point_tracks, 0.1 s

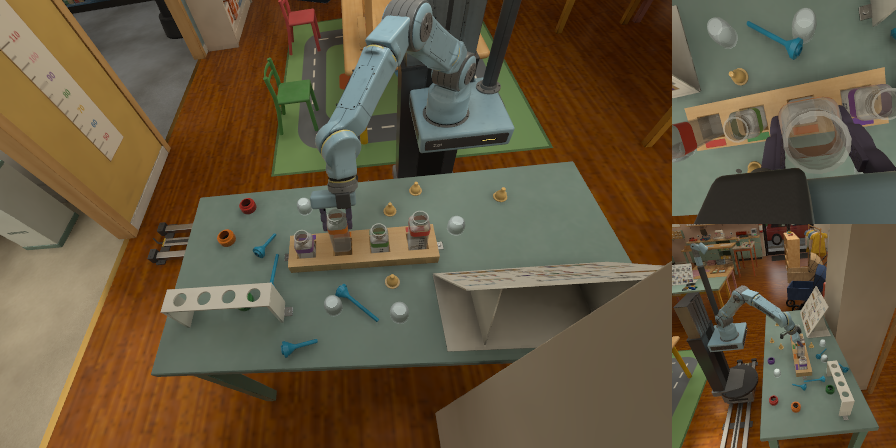R 27 0 794, 12 89 44, -99 8 10, 47. Base. Camera 806, -13 -55 -82
0: (340.7, 175.8, 0.741)
1: (359.9, 221.7, 0.790)
2: (332.5, 224.0, 0.797)
base: (0.000, 0.000, 0.000)

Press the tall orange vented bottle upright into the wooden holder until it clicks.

0: (340.9, 175.7, 0.741)
1: (358.1, 221.8, 0.791)
2: (334.6, 223.7, 0.796)
